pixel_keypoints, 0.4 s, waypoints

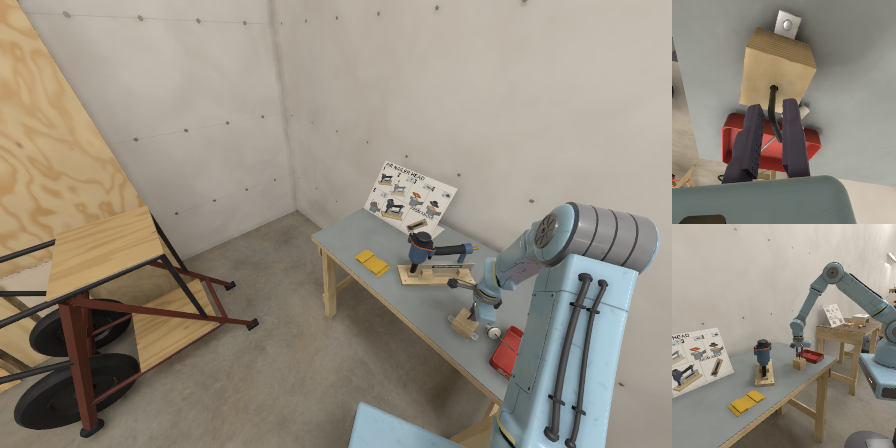R 453 288 737, -1 78 62, 34 -58 74, 18. Camera 1582, 0 -78 -63

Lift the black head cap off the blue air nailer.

R643534495613572514621546538
